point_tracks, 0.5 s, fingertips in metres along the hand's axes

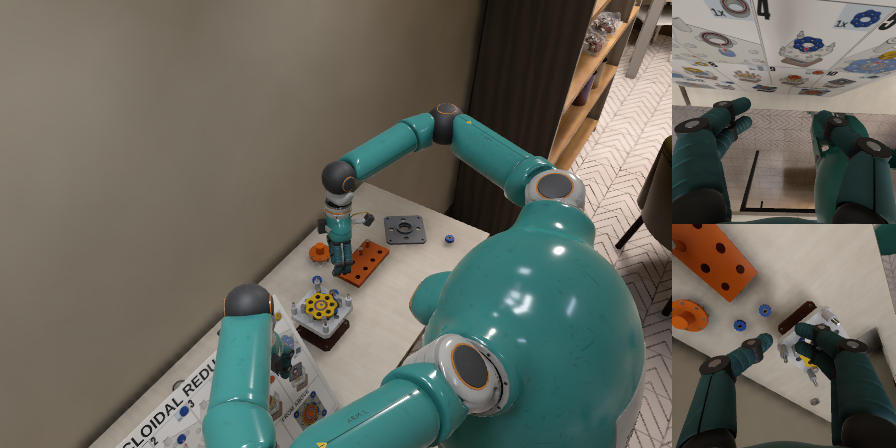R 3 95 1272, -1 82 57, 29 55 -78, 24, tips 0 -21 146, 12 20 147, -12 20 147. L -119 294 951, 4 73 68, 58 -57 58, 73, tips 0 46 146, 12 -44 147, -12 -45 147. Base. Camera 1082, -2 -73 -69
0: (337.0, 221.4, 1.204)
1: (333.7, 257.8, 1.289)
2: (339.2, 269.2, 1.255)
3 thumb: (0.000, -0.021, 0.146)
4 index: (0.012, 0.020, 0.147)
5 middle: (-0.012, 0.020, 0.147)
10: (258.1, 351.2, 0.870)
11: (284.0, 370.8, 0.978)
12: (249.4, 410.6, 0.924)
13 thumb: (0.000, 0.046, 0.146)
14 index: (0.012, -0.044, 0.147)
15 middle: (-0.012, -0.045, 0.147)
base: (0.000, 0.000, 0.000)

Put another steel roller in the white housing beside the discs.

0: (351.2, 210.7, 1.246)
1: (348.6, 243.9, 1.338)
2: (342.5, 254.8, 1.305)
10: (258.1, 351.5, 0.869)
11: (283.9, 371.1, 0.978)
12: (249.4, 410.9, 0.924)
14 index: (0.012, -0.045, 0.147)
15 middle: (-0.012, -0.044, 0.147)
